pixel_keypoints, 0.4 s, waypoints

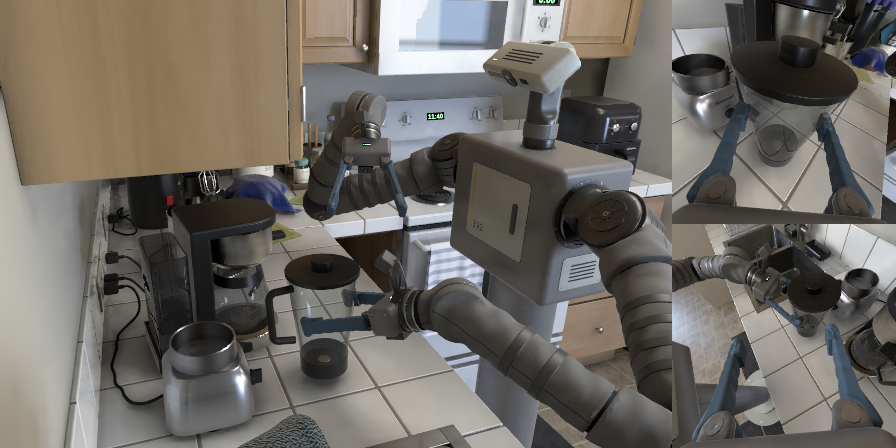R 61 -30 1076, -2 86 -50, -100 -2 1, 124. L -10 156 974, -77 11 63, 58 -29 76, 107. Camera 1559, 1 -93 -37

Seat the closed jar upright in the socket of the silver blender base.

R529402500567477500492475500 L528527434482522429445560421
